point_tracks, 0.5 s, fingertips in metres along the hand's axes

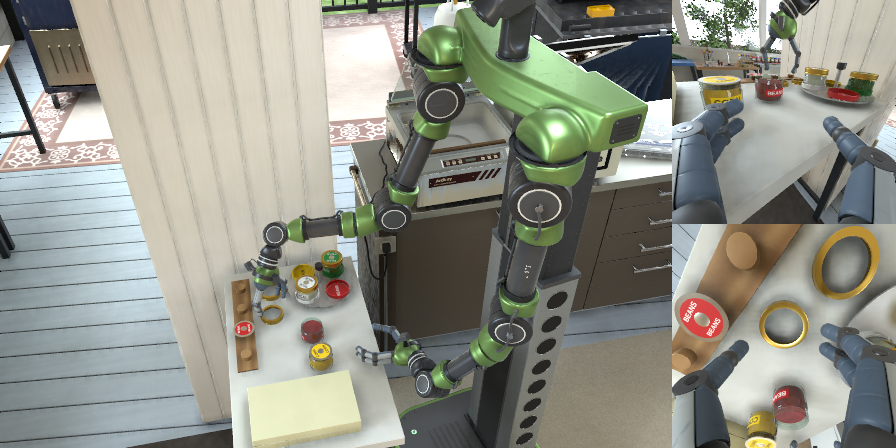R -201 241 1960, 5 78 63, 56 -55 63, 79, tips 0 -49 146, 12 48 147, -12 47 147. L 97 336 1860, -88 -25 39, 46 -57 68, 88, tips 0 53 146, 12 -52 147, -12 -52 147. Base. Camera 2336, -5 -77 -63
0: (264.9, 273.0, 1.885)
1: (259.5, 311.6, 1.929)
2: (279.5, 291.5, 1.991)
3 thumb: (0.000, -0.049, 0.146)
4 index: (0.012, 0.048, 0.147)
5 middle: (-0.012, 0.047, 0.147)
10: (406.6, 352.1, 1.813)
11: (376.2, 325.8, 1.897)
12: (360.2, 351.6, 1.823)
13 thumb: (0.000, 0.053, 0.146)
14 index: (0.012, -0.052, 0.147)
15 middle: (-0.012, -0.052, 0.147)
base: (0.000, 0.000, 0.000)

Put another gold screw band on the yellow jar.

0: (265.7, 279.8, 1.902)
1: (260.1, 317.8, 1.947)
2: (280.2, 297.6, 2.009)
10: (406.5, 352.2, 1.813)
11: (376.1, 325.9, 1.896)
12: (360.2, 351.5, 1.823)
